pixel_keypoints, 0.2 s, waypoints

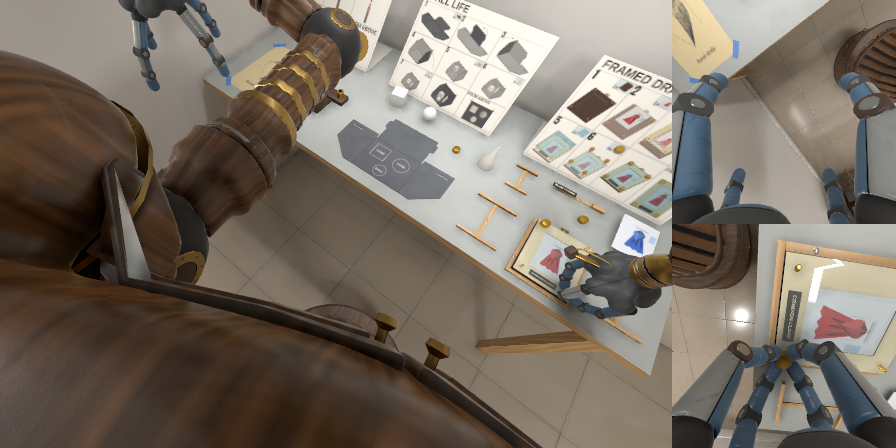R 592 173 689, 0 43 90, 97 -21 10, 18, tips 0 -19 179, 19 -1 179, 0 19 179, -18 0 179. L -358 -402 653, 0 43 90, 89 41 -20, 195, tips 0 110 179, 110 0 179, 0 -110 179, -110 0 179. Base. Camera 734, 0 -43 -90

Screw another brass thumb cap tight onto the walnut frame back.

R777584500728598507738605494t500510494i485501492m499486492r516497492 L320159500386267500316229500 B500500500
